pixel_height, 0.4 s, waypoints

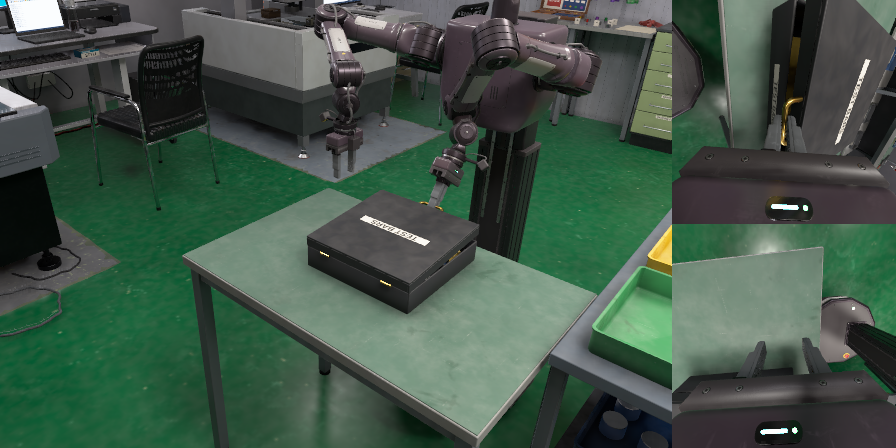R 31 667 1536, 0 100 0, 67 0 74, 52. L 273 695 1373, -38 83 -41, -53 -56 -64, 8. Base. Camera 797, 1 48 88, 100 -1 0

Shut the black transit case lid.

R343170130500500500500 L432208086500501500498 B500500500
